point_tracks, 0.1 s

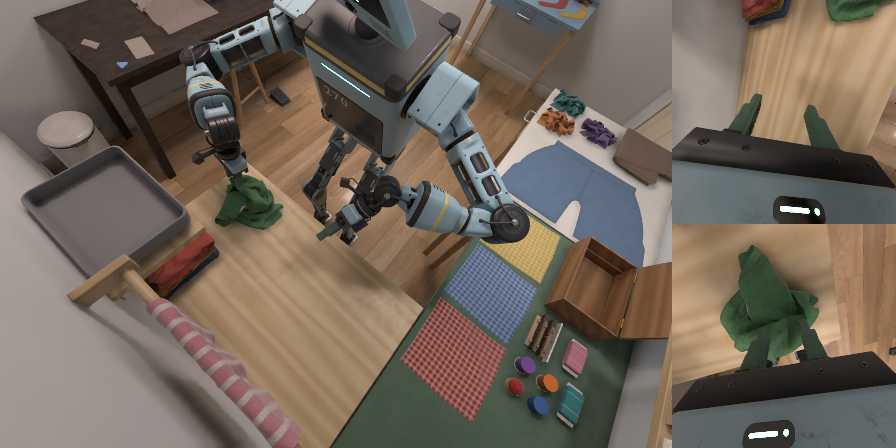R -323 -144 970, -15 49 86, -67 -69 27, 41. L -27 27 859, -76 54 36, 35 -13 93, 60. Base. Camera 1709, 14 -46 -87
0: (227.6, 151.8, 0.867)
1: (239.2, 184.0, 0.962)
2: (227.9, 171.5, 0.978)
10: (359.1, 209.1, 0.816)
11: (330.6, 230.4, 0.896)
12: (319.8, 235.0, 0.822)
base: (0.000, 0.000, 0.000)

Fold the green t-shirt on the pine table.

0: (228.7, 149.5, 0.842)
1: (238.7, 183.1, 0.936)
2: (229.3, 170.3, 0.954)
10: (359.1, 209.1, 0.816)
11: (330.5, 230.5, 0.896)
12: (319.8, 235.0, 0.822)
